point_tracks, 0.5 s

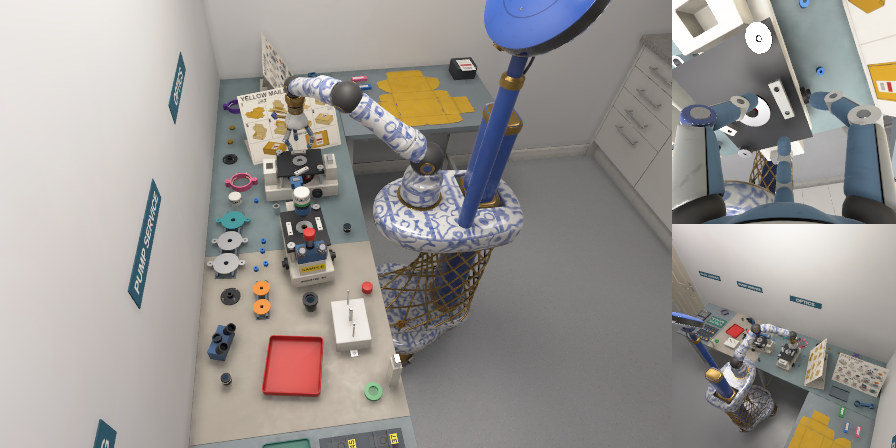R -152 -324 1760, 0 68 73, 70 -52 49, 67, tips 0 -40 147, 35 20 147, -37 22 147. Base. Camera 2093, 0 -66 -75
0: (295.4, 116.9, 1.672)
1: (289.2, 147.3, 1.738)
2: (305.2, 138.0, 1.781)
3: (0.000, -0.040, 0.147)
4: (0.035, 0.020, 0.147)
5: (-0.037, 0.022, 0.147)
base: (0.000, 0.000, 0.000)

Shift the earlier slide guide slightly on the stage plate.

0: (300.8, 125.8, 1.591)
1: (302.7, 156.6, 1.661)
2: (302.4, 147.0, 1.700)
3: (0.000, -0.025, 0.147)
4: (0.022, 0.012, 0.147)
5: (-0.025, 0.014, 0.147)
